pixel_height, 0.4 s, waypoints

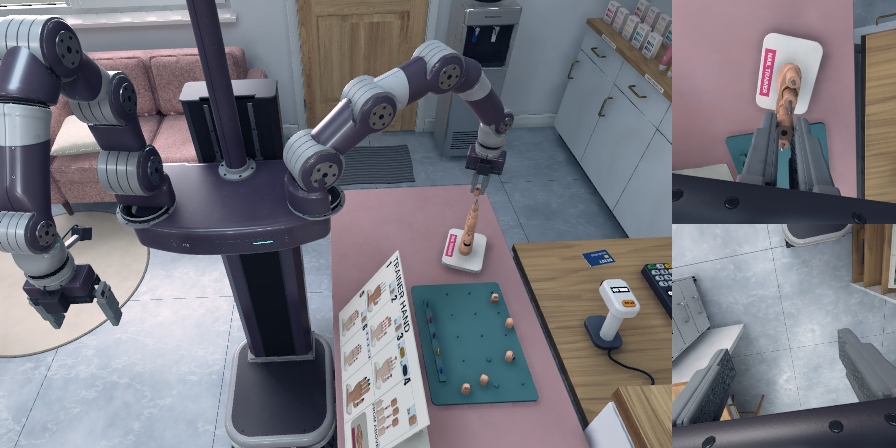R -470 695 473, 0 100 0, 100 0 4, 94. L 376 847 987, -2 100 0, 94 1 -33, 16. Base. Camera 1105, -2 70 71, 100 3 0

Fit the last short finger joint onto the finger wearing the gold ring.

R085317409500500500500 L480187258500500499484 B500500500
